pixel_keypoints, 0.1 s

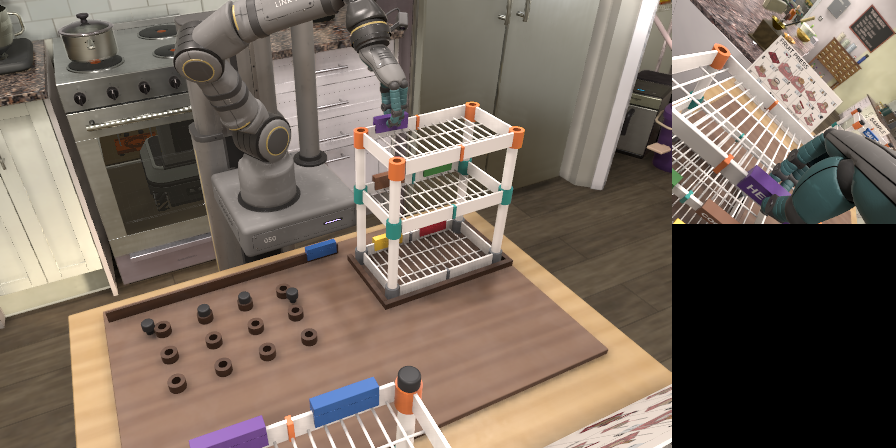R 91 -175 896, 4 82 58, 34 53 -78, 7, tips 12 28 105, 20 47 106, 6 49 105. Base. Camera 663, -3 -82 -57

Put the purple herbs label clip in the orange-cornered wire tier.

R555238506551343502556350508t502515495i498491497m499495498 B500500500
